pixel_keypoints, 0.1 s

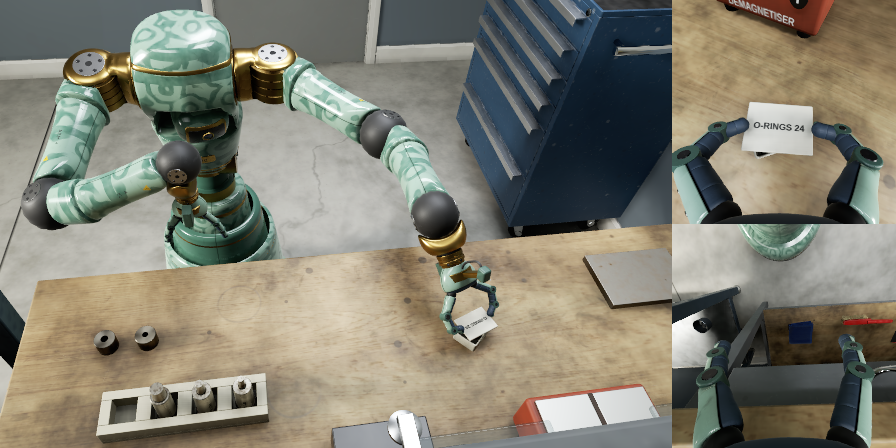R -247 21 928, -4 67 74, 99 -8 13, 83, tips 0 -50 96, 0 49 97. L 202 147 757, 36 93 8, -86 36 -36, 45, tips 0 26 86, 0 -30 87. Camera 1585, 4 -67 -74

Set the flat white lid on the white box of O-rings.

R349444500 L603543492627665502649637501t500491498i500513497
